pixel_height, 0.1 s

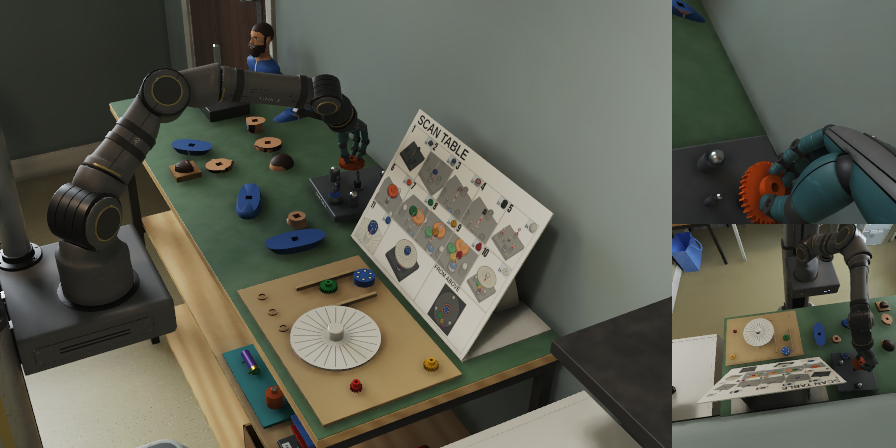R 35 931 1641, -1 100 0, 64 1 77, 16, tips 13 24 104, 20 53 105, 5 53 105. Base. Camera 1037, 0 56 83, 100 0 0

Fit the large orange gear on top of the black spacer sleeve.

R357158097501501499485t501513496i499493498m501494498 B500500500
